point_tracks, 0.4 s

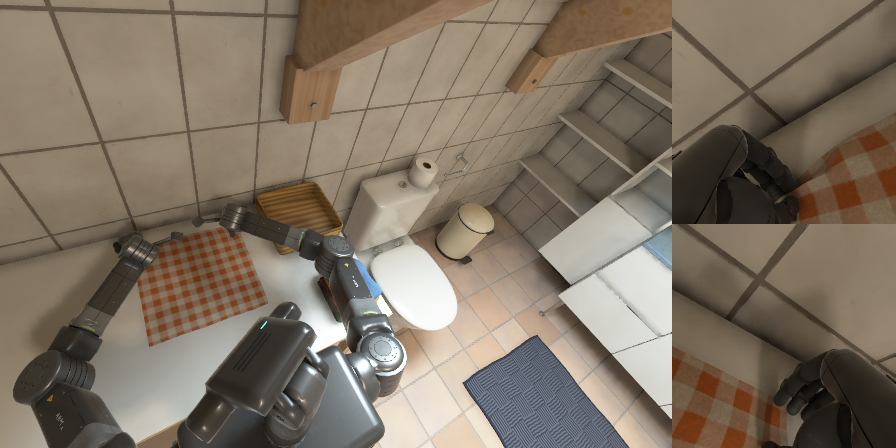R -361 16 1147, -16 59 79, -26 -80 54, 33, tips 14 23 125, 21 71 125, 4 71 125, -13 72 122, -28 72 109. L -600 97 1026, -28 55 79, 60 74 -30, 0, tips 16 -42 122, 20 -57 125, 4 -57 125, -12 -53 122, -28 -54 109. Base. Camera 994, 23 -60 -76
0: (227.4, 205.5, 1.052)
1: (231.3, 233.8, 1.132)
2: (229.9, 221.5, 1.161)
3: (0.014, 0.023, 0.125)
4: (0.021, 0.071, 0.125)
5: (0.004, 0.071, 0.125)
6: (-0.013, 0.072, 0.122)
7: (-0.028, 0.072, 0.109)
10: (133.3, 234.0, 0.932)
11: (142.4, 256.9, 1.023)
12: (139.6, 251.9, 1.029)
13: (0.016, -0.042, 0.122)
14: (0.020, -0.057, 0.125)
15: (0.004, -0.057, 0.125)
16: (-0.012, -0.053, 0.122)
17: (-0.028, -0.054, 0.109)
base: (0.000, 0.000, 0.000)

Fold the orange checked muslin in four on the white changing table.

0: (227.9, 206.6, 1.057)
1: (231.6, 234.5, 1.138)
2: (230.2, 222.1, 1.166)
3: (0.015, 0.023, 0.125)
6: (-0.013, 0.071, 0.122)
7: (-0.028, 0.073, 0.109)
10: (133.4, 234.1, 0.932)
11: (142.4, 257.0, 1.023)
12: (139.7, 252.0, 1.029)
13: (0.016, -0.048, 0.120)
14: (0.020, -0.051, 0.123)
15: (0.004, -0.055, 0.124)
16: (-0.013, -0.053, 0.122)
17: (-0.028, -0.055, 0.109)
